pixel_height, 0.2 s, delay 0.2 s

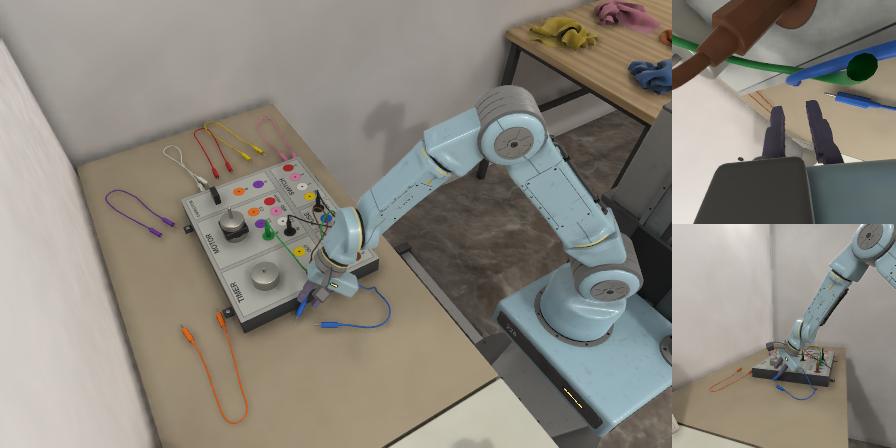R -78 848 562, -55 79 -27, 83 55 -6, 23. Base. Camera 918, -1 74 67, 100 2 0

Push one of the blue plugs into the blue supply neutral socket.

R300303042499499499500 B500500500
